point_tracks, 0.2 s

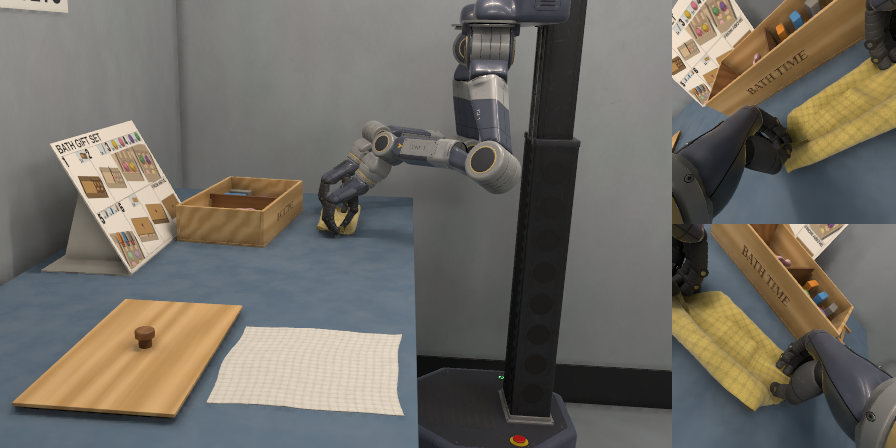R -3 -43 1952, -4 98 22, -98 0 -20, 20, tips 15 22 125, 21 58 126, 4 55 126, -12 59 122, -28 61 110. L 12 10 1762, -2 96 28, 100 3 -2, 0, tips 17 -45 120, 21 -59 124, 4 -56 123, -13 -57 121, -28 -59 109. Base. Camera 475, 2 -97 -26
0: (335.7, 164.7, 1.926)
1: (340.8, 207.5, 1.956)
2: (326.9, 207.5, 1.948)
3: (0.015, 0.022, 0.125)
4: (0.021, 0.058, 0.126)
5: (0.004, 0.055, 0.126)
6: (-0.012, 0.059, 0.122)
7: (-0.028, 0.061, 0.110)
10: (341.1, 180.2, 1.728)
11: (343.8, 227.0, 1.762)
12: (335.8, 226.8, 1.762)
13: (0.017, -0.045, 0.120)
14: (0.021, -0.059, 0.124)
15: (0.004, -0.056, 0.123)
16: (-0.013, -0.057, 0.121)
17: (-0.028, -0.059, 0.109)
base: (0.000, 0.000, 0.000)

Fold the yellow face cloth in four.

0: (334.6, 165.6, 1.926)
1: (336.6, 208.4, 1.954)
2: (328.7, 208.4, 1.950)
3: (0.015, 0.024, 0.125)
4: (0.021, 0.052, 0.126)
5: (0.004, 0.049, 0.126)
6: (-0.012, 0.054, 0.122)
7: (-0.027, 0.055, 0.110)
10: (340.7, 180.4, 1.728)
11: (343.4, 227.2, 1.762)
12: (335.4, 226.9, 1.762)
13: (0.019, -0.065, 0.110)
14: (0.020, -0.042, 0.118)
15: (0.005, -0.051, 0.121)
16: (-0.013, -0.055, 0.121)
17: (-0.028, -0.057, 0.109)
